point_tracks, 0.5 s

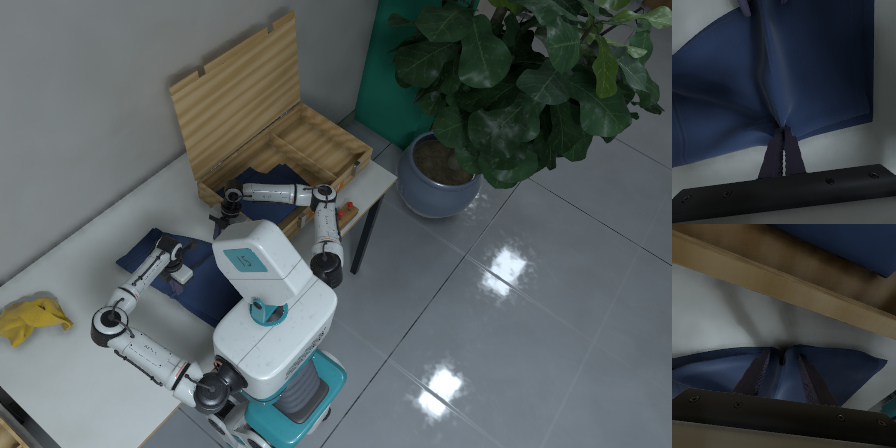R -406 91 1968, -25 78 57, 89 42 -18, 52. L -529 219 1824, -13 57 81, 81 53 -24, 5. Base. Camera 2528, 13 -56 -82
0: (227.1, 222.3, 1.899)
1: (214.1, 244.1, 1.974)
2: (231.0, 252.6, 1.961)
10: (172.8, 270.6, 1.727)
11: (179.5, 290.6, 1.821)
12: (174.0, 286.4, 1.827)
base: (0.000, 0.000, 0.000)

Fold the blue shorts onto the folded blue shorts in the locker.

0: (227.4, 223.0, 1.903)
1: (215.0, 245.0, 1.978)
2: (230.6, 252.8, 1.966)
10: (172.8, 270.4, 1.728)
11: (178.9, 290.0, 1.822)
12: (174.5, 286.7, 1.827)
